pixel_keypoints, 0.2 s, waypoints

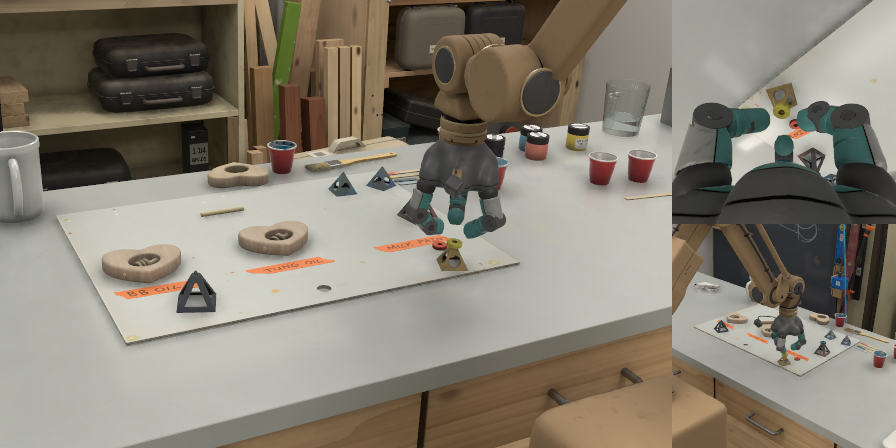R 157 2 1136, -3 92 40, -75 -29 60, 32, tips 0 -27 109, 23 13 110, -23 13 110. Camera 512, 4 -92 -40

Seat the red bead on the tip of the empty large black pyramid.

R623347505630482508598469502t500500500i500500500m500500500
